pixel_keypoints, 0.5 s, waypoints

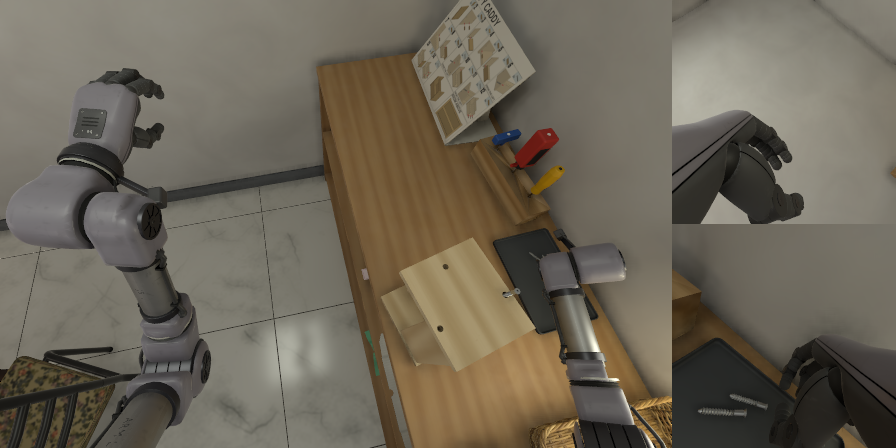R 602 112 765, 0 41 91, 95 -29 13, 6, tips 16 32 108, 22 61 110, 5 44 74, -11 40 67, -27 38 60. L -293 -183 474, -4 -40 91, -9 91 40, 36, tips 15 -21 124, 23 -72 125, 5 -73 125, -13 -72 122, -34 -74 110. Base. Head 0 66. Camera 1571, 0 -41 -91

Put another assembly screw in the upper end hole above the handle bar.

R747544568710565559716562557t500500500i500500500m500499499r500500500l500500500 L269338500322356498316305502t500500500i500500500m500499499r500500500l500500500 B500500500
